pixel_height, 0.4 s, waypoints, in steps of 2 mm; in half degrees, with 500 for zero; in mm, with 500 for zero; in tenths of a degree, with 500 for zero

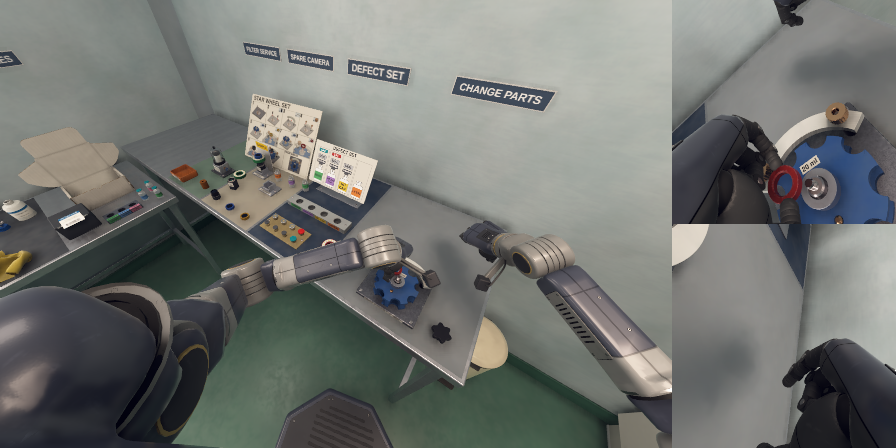R 405 519 387, 49 83 28, -50 0 87, 39, tips 15 10 124, 15 84 125, 7 43 74, -10 40 66, -21 40 59. L 159 533 326, -1 100 0, -63 0 -77, 17, tips 17 -24 107, 17 -68 108, 6 -45 63, -10 -43 56, -22 -42 51. Base. Camera 1512, 0 73 68, 100 0 0

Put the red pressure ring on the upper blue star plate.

R476248496t500500500i500500500m500500499r500500500l499500499 L395271488500500500485t500495498i501507497m500500500r500501500l501500500 B500500500
